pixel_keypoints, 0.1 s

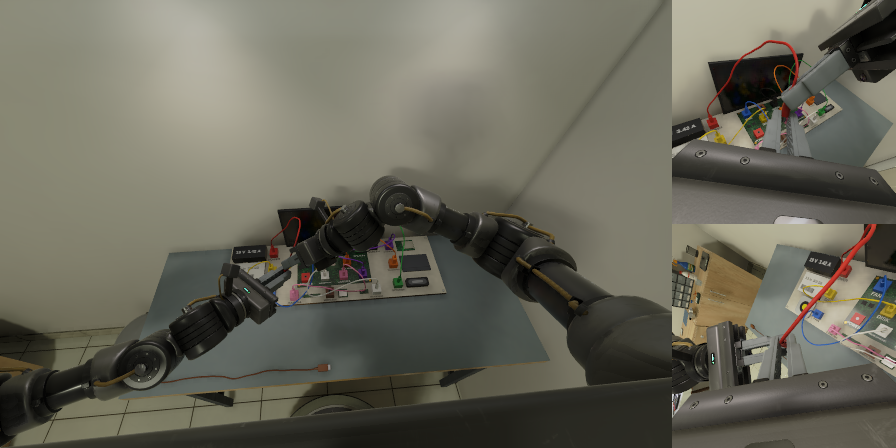R -105 88 628, -71 41 58, 53 -23 82, 9. L -123 116 638, 56 -33 76, 80 47 -38, 10. Base. Head -5 52. Camera 826, 0 -62 -79

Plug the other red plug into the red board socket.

R489527499450558506457553493 L404614501454581496439564507 B500500500
